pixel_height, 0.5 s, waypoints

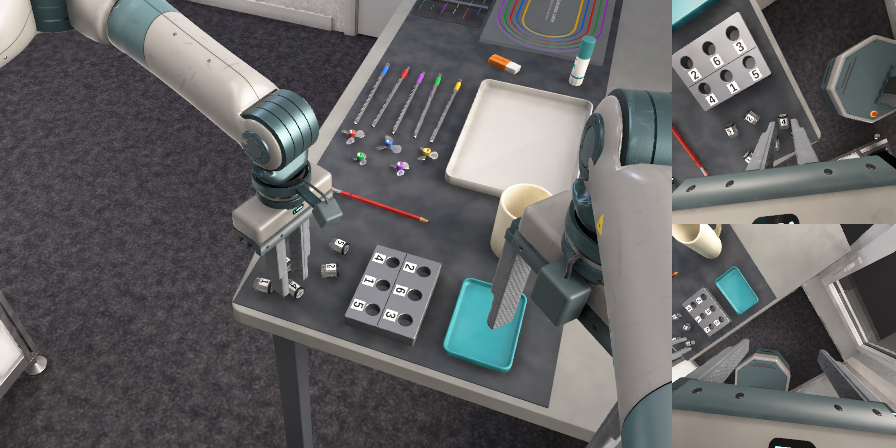R 189 512 289, 0 100 0, 45 0 -89, 128. L -64 711 551, 0 100 -1, -66 -1 -75, 27. Camera 742, 0 74 68, 100 0 0

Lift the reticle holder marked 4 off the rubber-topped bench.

R548372229500500500500 L288281015500500500500
